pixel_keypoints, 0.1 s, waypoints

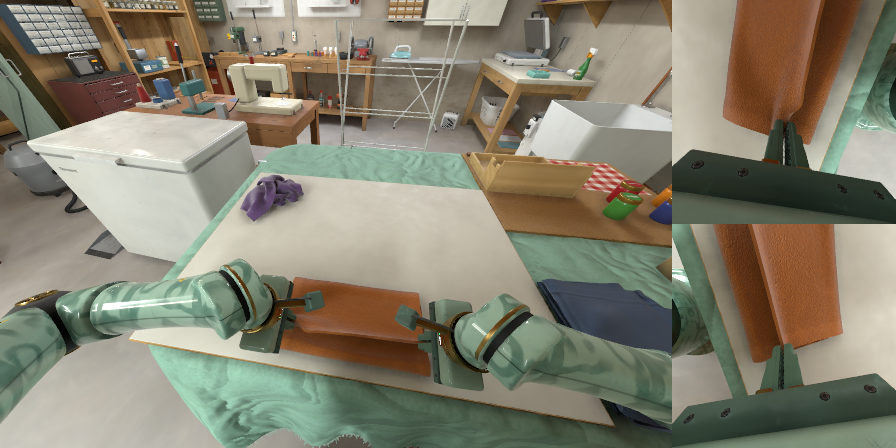R 165 218 425, -8 47 88, 12 -87 48, 3. L -93 192 457, 16 50 85, -13 87 -48, 5. Base. Head 8 42. Camera 1300, 0 -74 -67

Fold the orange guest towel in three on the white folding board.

R622682512587694506586669512 L427635510451662505455637511 B500499500 E495499
